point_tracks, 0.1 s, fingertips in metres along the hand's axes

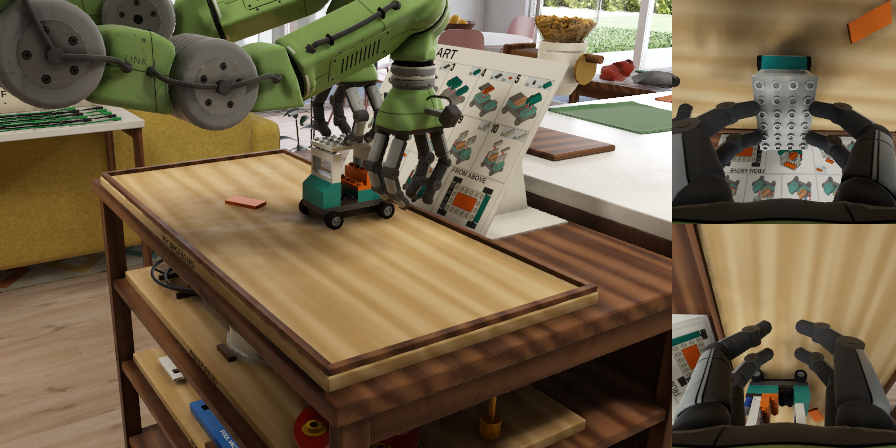R 100 -42 1020, -1 94 34, -83 18 -53, 26, tips 19 -21 147, 18 21 147, -18 20 146, -18 -21 147. L 18 -131 1146, -1 94 34, -53 -30 80, 48, tips 19 33 133, 18 -32 132, -18 -31 131, -18 33 132. Base. Camera 404, 1 -94 -34
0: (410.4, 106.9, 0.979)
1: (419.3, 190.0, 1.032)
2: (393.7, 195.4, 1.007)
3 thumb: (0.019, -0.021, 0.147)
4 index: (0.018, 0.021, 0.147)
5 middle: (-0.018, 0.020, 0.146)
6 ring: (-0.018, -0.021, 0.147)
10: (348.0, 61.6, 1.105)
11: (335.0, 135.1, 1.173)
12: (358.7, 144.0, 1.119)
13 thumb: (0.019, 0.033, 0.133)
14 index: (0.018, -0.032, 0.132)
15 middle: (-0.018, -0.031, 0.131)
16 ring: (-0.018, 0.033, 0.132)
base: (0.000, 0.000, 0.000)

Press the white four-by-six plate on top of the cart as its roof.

0: (410.8, 107.2, 0.980)
1: (419.6, 190.3, 1.032)
2: (394.2, 195.6, 1.008)
3 thumb: (0.019, -0.020, 0.147)
10: (348.1, 62.8, 1.106)
11: (337.6, 137.2, 1.168)
12: (356.1, 144.1, 1.126)
13 thumb: (0.019, 0.025, 0.132)
14 index: (0.018, -0.018, 0.128)
15 middle: (-0.018, -0.018, 0.128)
16 ring: (-0.018, 0.018, 0.127)
